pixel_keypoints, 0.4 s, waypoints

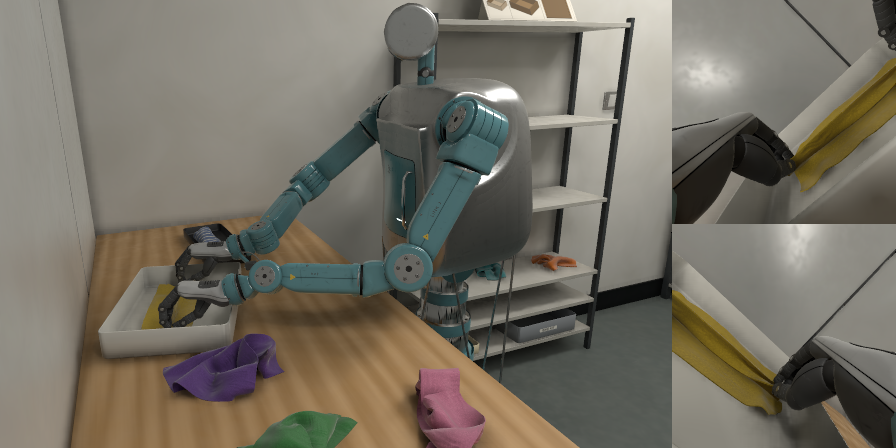R -374 143 1293, -55 81 18, -83 -51 -24, 0, tips 16 43 122, 20 57 125, 5 55 124. L -334 208 1068, -56 81 17, 82 52 24, 0, tips 16 -44 122, 19 -57 125, 4 -56 124. Base. Camera 532, -2 -96 -29

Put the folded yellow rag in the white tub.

R376529502356590502349584502t502518492i500484493m500495497 L369584501345656502336649502t502481491i501516494m501505498 B500501500
